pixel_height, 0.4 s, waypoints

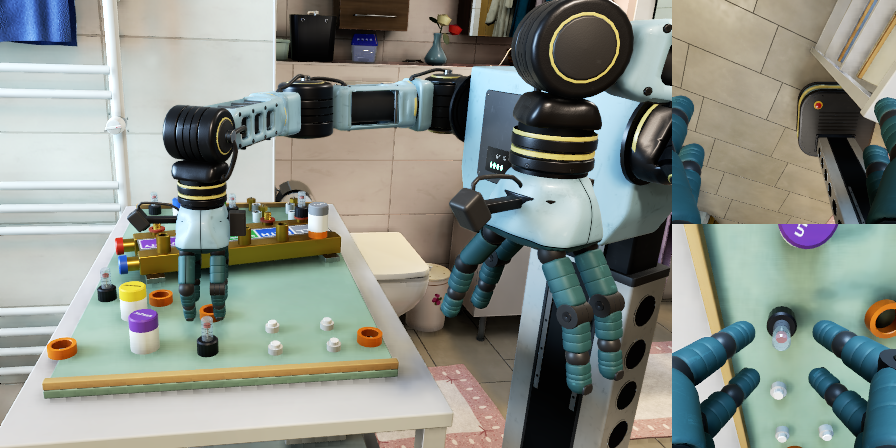R -158 345 713, 0 100 0, -12 0 99, 36, tips 19 -26 131, 19 26 131, -19 26 131, -19 -26 131. L 162 225 432, 0 100 0, -54 0 84, 112, tips 19 66 131, 19 -66 131, -19 -66 131, -19 66 131. Base. Camera 432, 1 31 95, 100 -4 0

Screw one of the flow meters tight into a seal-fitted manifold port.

R206303083499500500501t500500500i500501500m500500500r500501500 L522328207500500500500 B500500500
